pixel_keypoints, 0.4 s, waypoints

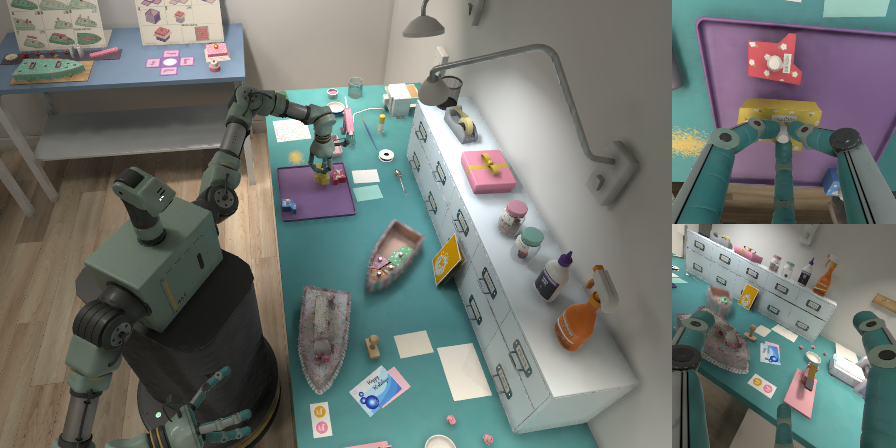R -213 396 1007, 87 -30 39, 46 75 -47, 142, tips 0 -82 147, 71 41 147, -71 41 147. L -53 -211 1789, -3 65 76, 68 57 -46, 10, tips 0 13 145, 12 -7 145, -11 -6 146. Base. Camera 1304, 3 -65 -76

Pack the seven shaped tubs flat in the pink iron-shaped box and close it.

R347809500389720500416824500 L500384450501423456496421450t500490495i488508493m513509492 B500500500
